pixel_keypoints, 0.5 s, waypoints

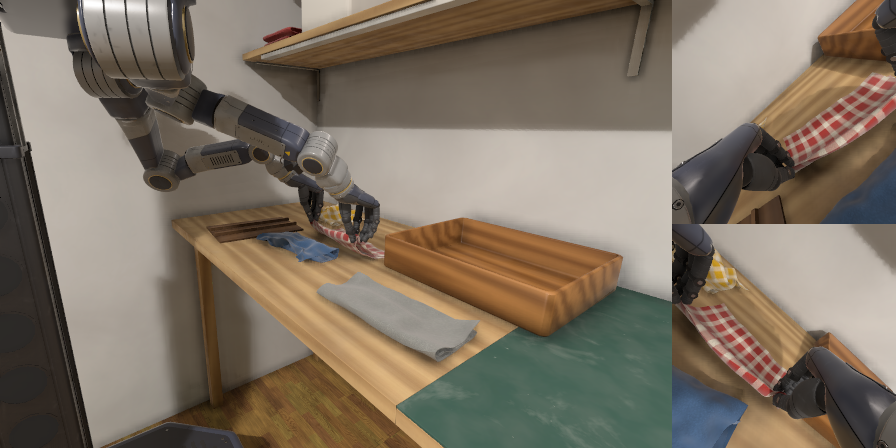R 48 27 854, 5 95 32, 74 -25 63, 0, tips 15 37 126, 21 50 125, 4 48 126, -12 47 122, -28 49 109. L -66 -22 1030, 7 95 30, -88 21 -44, 0, tips 16 -41 125, 22 -53 126, 3 -49 126, -13 -47 122, -27 -49 109. Base. Camera 1070, 1 -96 -27

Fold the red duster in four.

R522420499519496496525494497t502519493i499492496m501495497r500500500l500500500 L474408496472471492481469496t501483494i499510496m501505497r500500500l499500500 B500500500
